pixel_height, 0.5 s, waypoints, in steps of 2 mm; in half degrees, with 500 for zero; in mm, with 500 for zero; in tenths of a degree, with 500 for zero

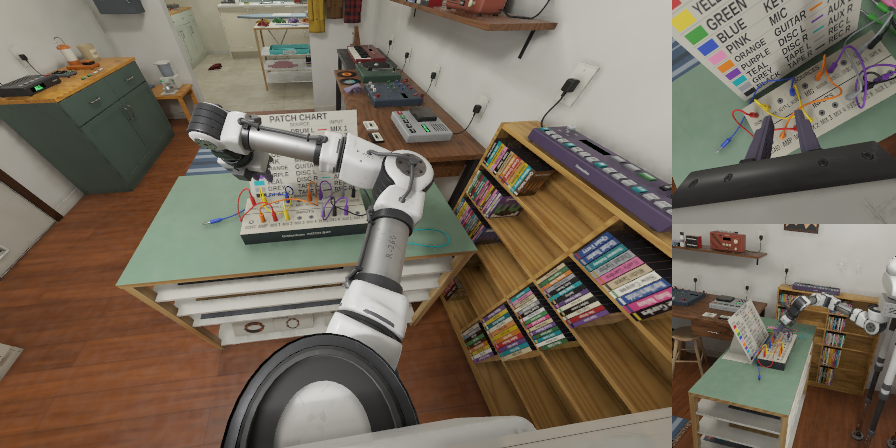R -205 383 517, 11 86 50, 98 0 -21, 30. Base. Camera 1357, 0 75 66, 100 0 0

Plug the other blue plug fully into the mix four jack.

R215164502456532516500 B500500500
